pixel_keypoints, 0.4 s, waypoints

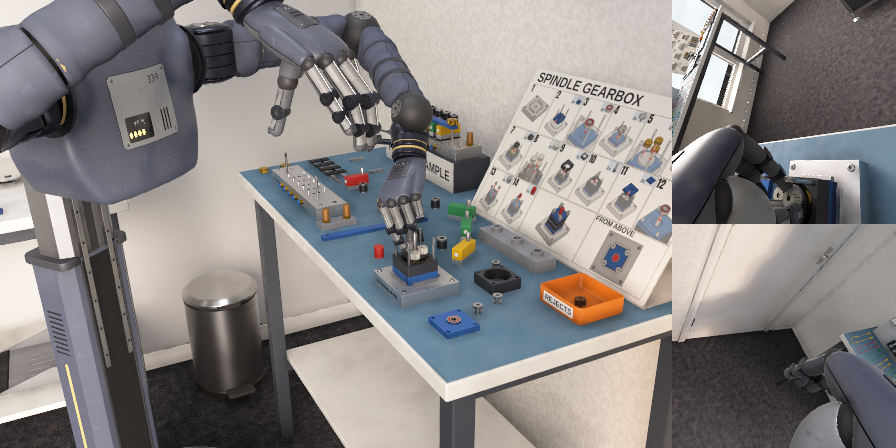R -15 -100 748, 5 92 38, 87 15 -47, 96, tips 15 -12 123, 21 106 124, 4 106 125, -13 107 122, -28 104 102. L 121 27 1200, 27 93 25, 51 -35 79, 4, tips 15 -34 124, 15 -61 125, 7 -44 67, -10 -42 59, -22 -40 54. Base. Camera 575, -5 -92 -38

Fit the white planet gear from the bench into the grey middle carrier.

R478185500 L551426501571522499567528503t502495499i501505499m500500500r500500500l500500500 B500500500
